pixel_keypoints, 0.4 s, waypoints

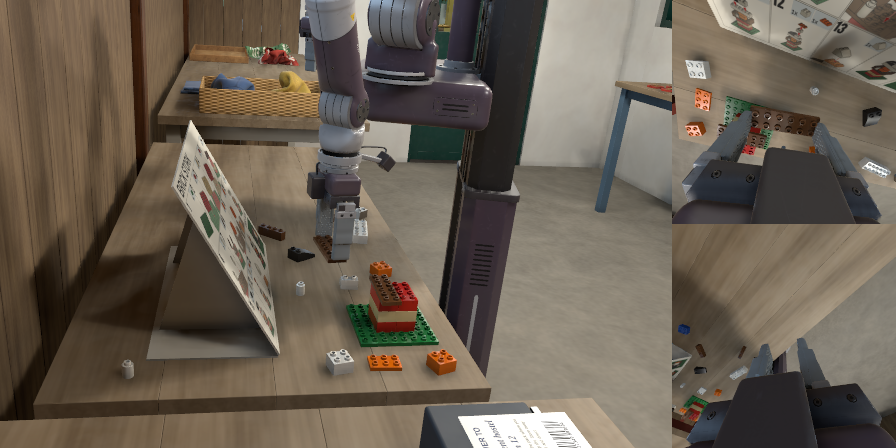R -56 -418 1682, -7 93 35, 44 -29 85, 37. L -6 27 1057, -8 93 36, -29 -37 89, 88. Base. Camera 525, 7 -93 -35

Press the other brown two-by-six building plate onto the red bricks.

R481193500 L558449478542536476559572480 B500500500
